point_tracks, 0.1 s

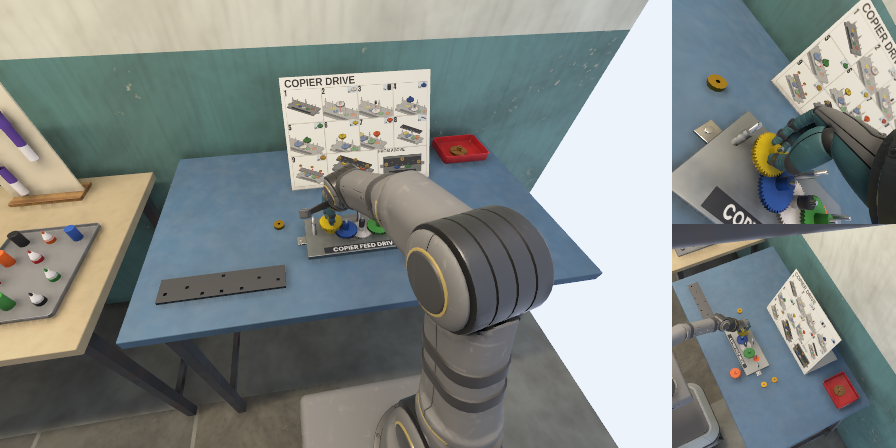R -13 -16 732, 1 67 74, -18 -73 66, 10, tips 13 26 104, 20 48 105, 5 48 105. Base. Head -9 47. Camera 573, 0 -69 -73
0: (328.3, 178.2, 0.643)
1: (330.7, 220.9, 0.722)
2: (328.7, 212.3, 0.742)
3: (0.013, 0.026, 0.104)
4: (0.020, 0.048, 0.105)
5: (0.005, 0.048, 0.105)
base: (0.000, 0.000, 0.000)
head: (-0.161, 0.814)

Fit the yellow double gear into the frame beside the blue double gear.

0: (328.0, 177.3, 0.641)
1: (330.7, 221.0, 0.718)
2: (328.2, 210.9, 0.741)
3: (0.013, 0.023, 0.104)
4: (0.020, 0.051, 0.105)
5: (0.005, 0.051, 0.105)
